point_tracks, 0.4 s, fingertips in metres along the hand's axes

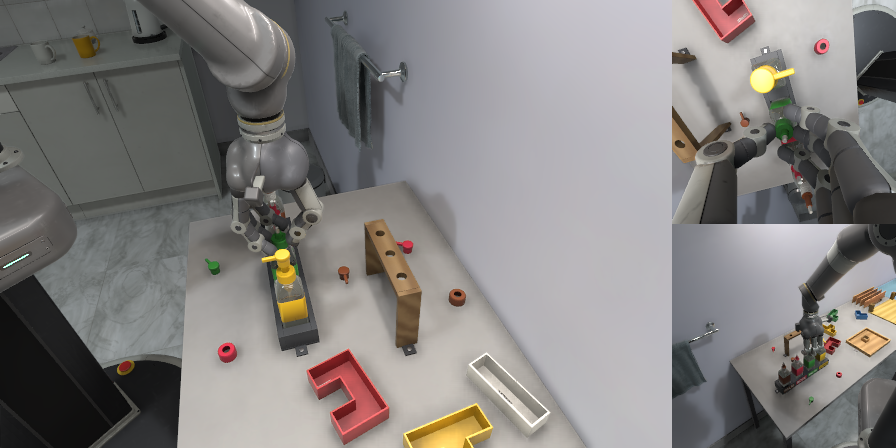R -90 15 673, 3 77 64, -99 -5 10, 20, tips 0 -22 175, 30 7 178, 0 21 177, -30 2 173. Base. Camera 578, -7 -77 -63
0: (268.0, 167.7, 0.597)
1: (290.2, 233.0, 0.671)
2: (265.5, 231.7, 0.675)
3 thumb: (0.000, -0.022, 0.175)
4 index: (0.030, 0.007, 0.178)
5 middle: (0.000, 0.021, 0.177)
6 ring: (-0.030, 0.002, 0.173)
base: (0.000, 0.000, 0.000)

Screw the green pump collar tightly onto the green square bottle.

0: (268.1, 167.8, 0.597)
1: (296.7, 233.5, 0.670)
2: (259.3, 231.3, 0.677)
3 thumb: (0.000, -0.038, 0.174)
4 index: (0.030, 0.003, 0.174)
5 middle: (0.000, 0.028, 0.175)
6 ring: (-0.030, 0.002, 0.172)
